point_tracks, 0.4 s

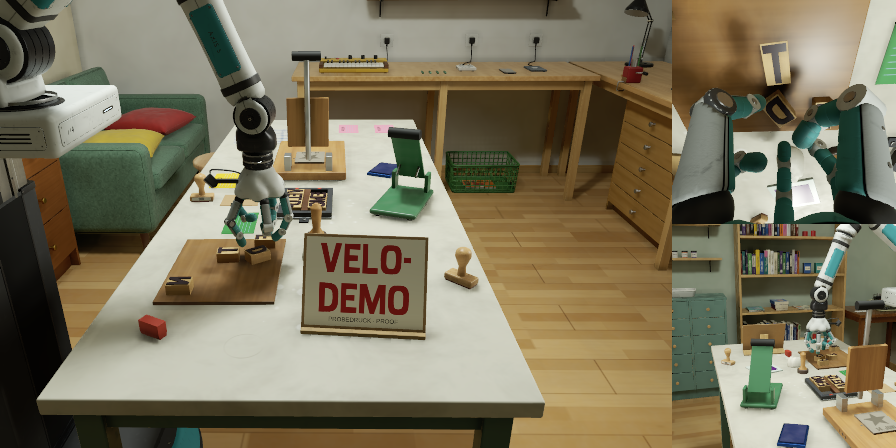R -151 22 1176, 1 91 41, 82 -24 52, 48, tips 0 -47 146, 25 -8 109, 14 19 146, -14 20 146, -25 -8 108. Base. Camera 558, 0 -91 -40
0: (258.3, 178.7, 1.128)
1: (247.3, 237.6, 1.159)
2: (276.4, 229.4, 1.194)
3: (0.000, -0.047, 0.146)
4: (0.025, -0.008, 0.109)
5: (0.014, 0.019, 0.146)
6: (-0.014, 0.020, 0.146)
7: (-0.025, -0.008, 0.108)
base: (0.000, 0.000, 0.000)

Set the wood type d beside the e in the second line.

0: (258.3, 178.4, 1.129)
1: (247.4, 237.2, 1.160)
2: (276.3, 229.1, 1.195)
4: (0.026, -0.008, 0.109)
5: (0.015, 0.019, 0.146)
